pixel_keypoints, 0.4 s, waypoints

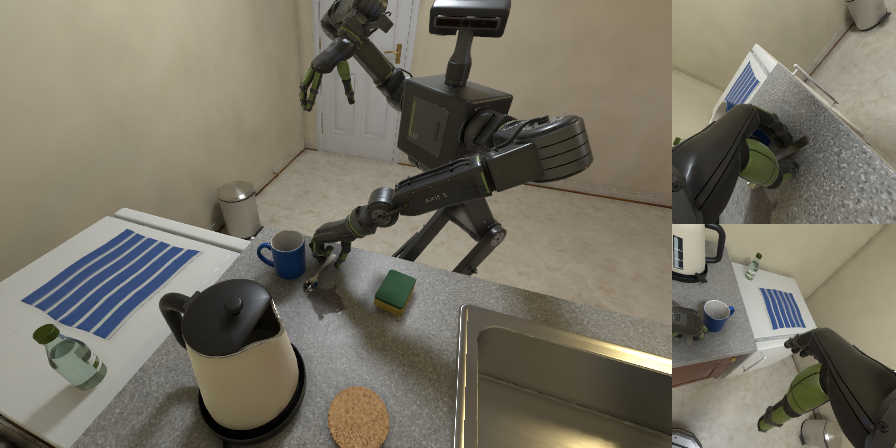R -15 -301 750, 0 78 62, -91 26 -33, 96, tips 15 -12 123, 21 106 124, 4 106 125, -13 107 122, -28 104 102. L -16 89 761, -14 85 51, 88 35 -33, 27, tips 15 -26 125, 23 -68 125, 6 -68 125, -10 -40 66, -22 -39 60. Camera 559, 0 -78 -62

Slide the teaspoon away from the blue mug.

R493235500514314500471323500 L500491500499557503487548498t500494500i500504500m500505500l501500499
